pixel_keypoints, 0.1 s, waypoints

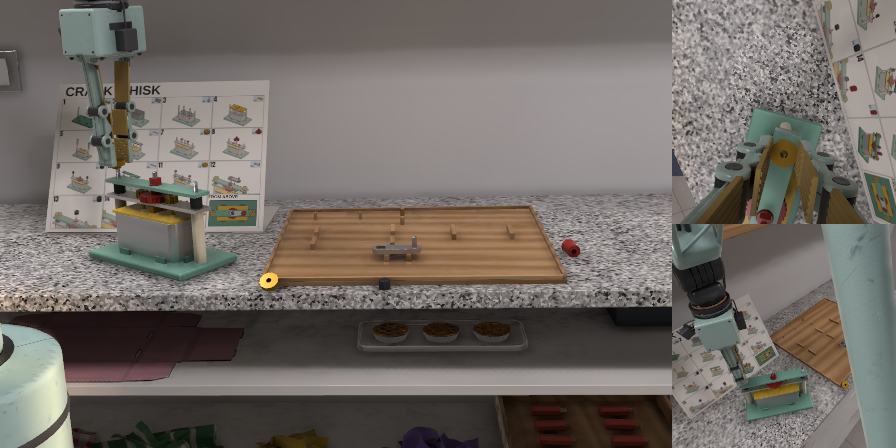R -380 -127 1640, 4 97 25, 52 -23 82, 27. Base. Camera 492, -3 -96 -27

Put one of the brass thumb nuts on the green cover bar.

R273289501276394507284391494 B500500500
